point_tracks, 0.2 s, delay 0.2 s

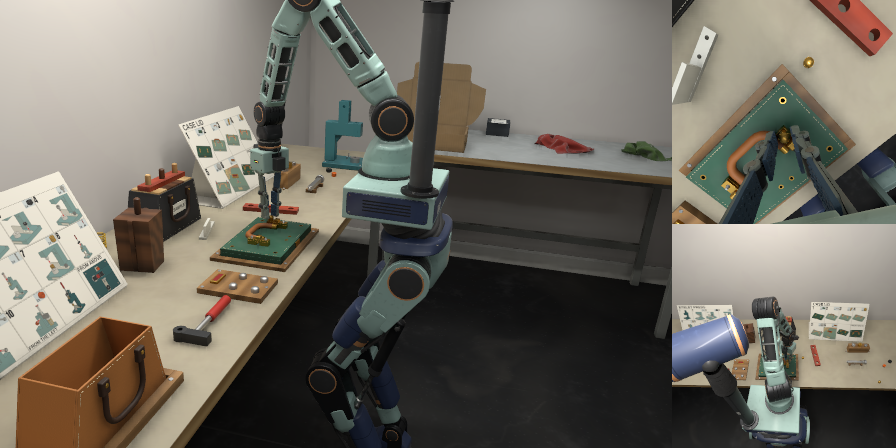R -191 -40 1679, -3 94 35, 69 -23 68, 24. Base. Camera 638, 4 -94 -35
0: (268.8, 169.0, 1.638)
1: (263.2, 210.8, 1.665)
2: (274.8, 207.6, 1.694)
base: (0.000, 0.000, 0.000)

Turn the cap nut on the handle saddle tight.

0: (268.1, 169.2, 1.636)
1: (267.5, 211.9, 1.657)
2: (269.0, 207.0, 1.698)
